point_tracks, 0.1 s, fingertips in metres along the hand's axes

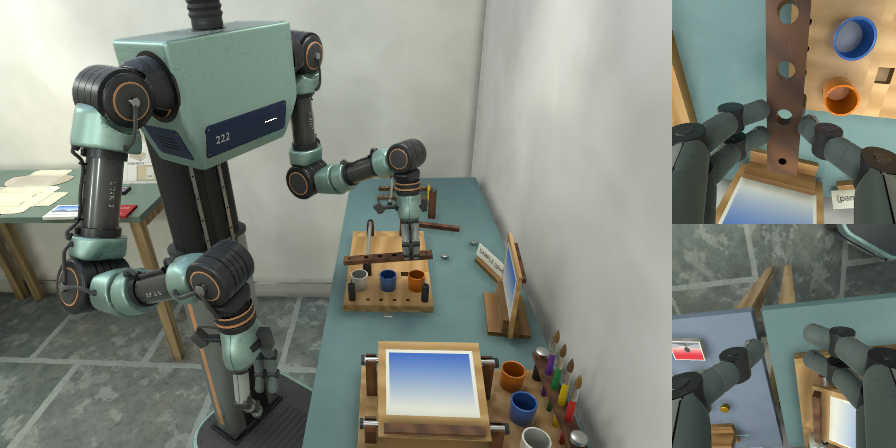R -120 274 715, 16 89 43, 17 -45 88, 29, tips 0 -24 146, 12 23 146, -12 23 146. L 183 66 1091, 10 94 32, 13 -33 93, 21, tips 0 19 145, 12 -19 146, -12 -19 146. Base. Camera 767, -6 -88 -48
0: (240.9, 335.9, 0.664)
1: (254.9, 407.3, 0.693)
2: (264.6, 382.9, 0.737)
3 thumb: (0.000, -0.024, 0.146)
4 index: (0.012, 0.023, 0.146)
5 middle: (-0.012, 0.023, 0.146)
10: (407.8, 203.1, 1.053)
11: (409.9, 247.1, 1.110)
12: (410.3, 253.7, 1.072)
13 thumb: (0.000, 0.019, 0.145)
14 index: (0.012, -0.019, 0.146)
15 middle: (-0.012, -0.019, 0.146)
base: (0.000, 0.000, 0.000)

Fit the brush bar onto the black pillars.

0: (241.2, 335.6, 0.664)
1: (255.1, 407.0, 0.694)
2: (264.8, 382.6, 0.737)
3 thumb: (0.000, -0.024, 0.145)
10: (408.5, 206.6, 1.058)
11: (410.2, 251.3, 1.109)
12: (410.4, 255.5, 1.085)
13 thumb: (0.000, -0.001, 0.136)
14 index: (0.012, -0.004, 0.140)
15 middle: (-0.012, -0.003, 0.141)
